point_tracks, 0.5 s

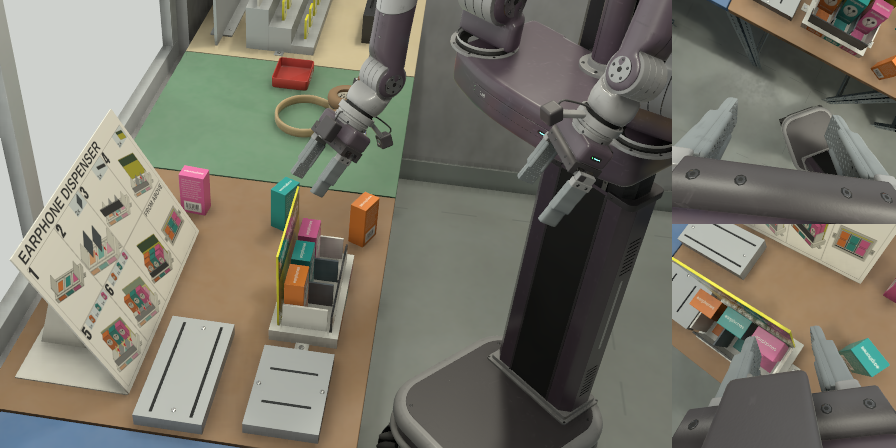R -47 -79 1598, -58 80 18, -55 -54 63, 56. L 305 -43 1341, -47 72 51, -14 -63 76, 94. Base. Camera 1958, 5 -78 -63
0: (347.5, 123.6, 1.577)
1: (320.1, 189.6, 1.574)
2: (297.5, 168.0, 1.622)
10: (588.4, 132.3, 1.280)
11: (527.4, 171.7, 1.384)
12: (551.1, 217.9, 1.297)
base: (0.000, 0.000, 0.000)

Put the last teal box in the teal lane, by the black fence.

0: (325.2, 106.7, 1.609)
1: (315.1, 175.5, 1.598)
2: (281.2, 160.3, 1.629)
10: (588.1, 132.1, 1.280)
11: (527.2, 171.6, 1.384)
12: (551.0, 217.7, 1.297)
